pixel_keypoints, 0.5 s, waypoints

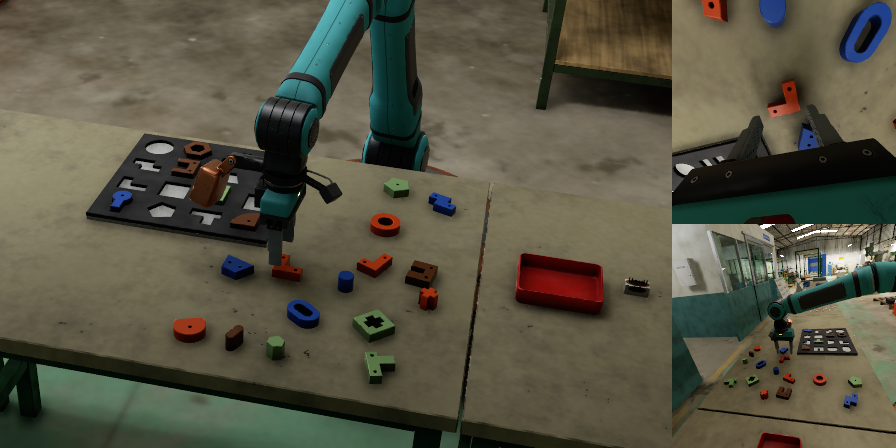R -90 37 1740, -7 83 55, -24 52 -82, 62. Camera 1040, 6 -83 -55

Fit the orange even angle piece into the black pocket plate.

R448462509452532508439573509
